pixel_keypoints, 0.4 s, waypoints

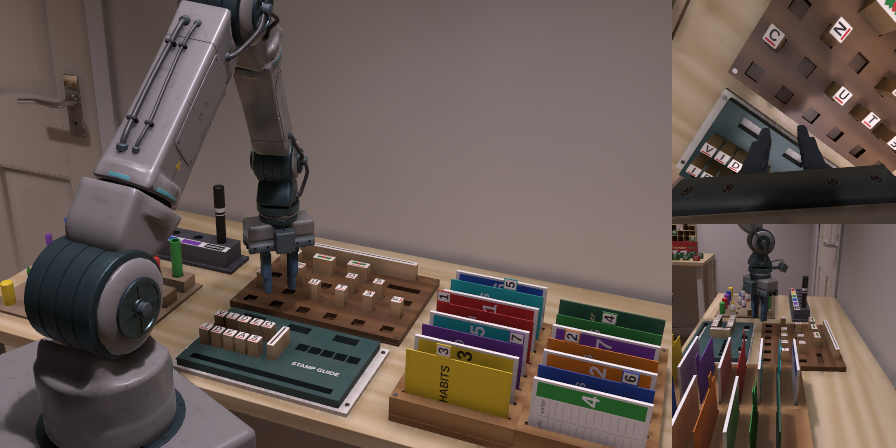R -96 101 1372, -1 91 41, 94 -13 31, 31. Base. Camera 1532, 1 -91 -41

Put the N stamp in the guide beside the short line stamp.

R460459571447547579473552559 B500500500
